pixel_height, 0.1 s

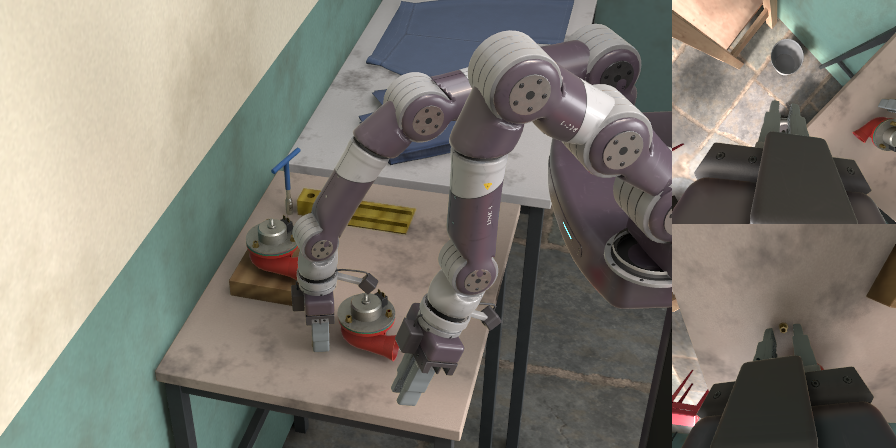R -63 1251 1376, 0 100 0, -7 0 100, 27. L 70 1064 1056, -36 93 -10, -27 0 96, 15. Base. Camera 1269, -2 59 81, 100 3 0

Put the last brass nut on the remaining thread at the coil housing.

R319337017499500500473 L405390204500500500500 B500500500
